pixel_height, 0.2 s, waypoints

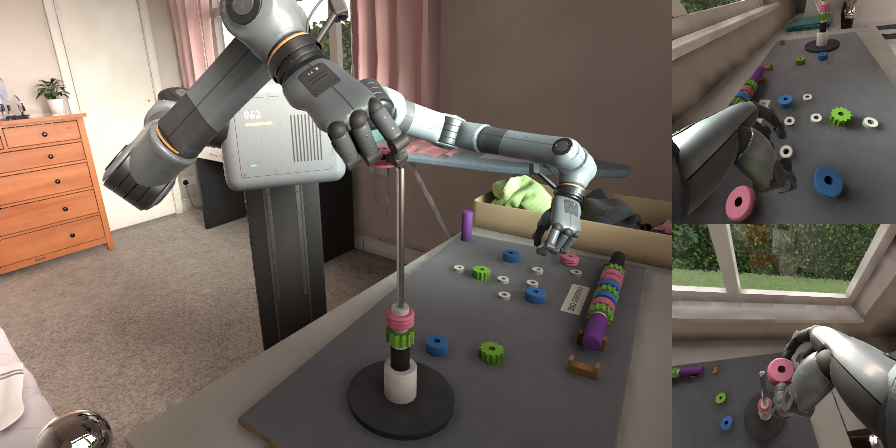R 46 110 509, 39 88 26, 38 10 -92, 19, tips 17 22 107, 26 70 109, 6 45 64, -13 42 57. L 454 428 931, -40 91 13, 11 -9 99, 17, tips 17 -23 107, 26 -69 109, 6 -44 75, -13 -40 67. Base. Camera 489, -2 34 94, 100 5 0

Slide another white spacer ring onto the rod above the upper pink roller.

R390160378501500500485t501506498i500493498m500500500r500499500 L538259040t500500500i500500500m500500500r500500500 B500500500
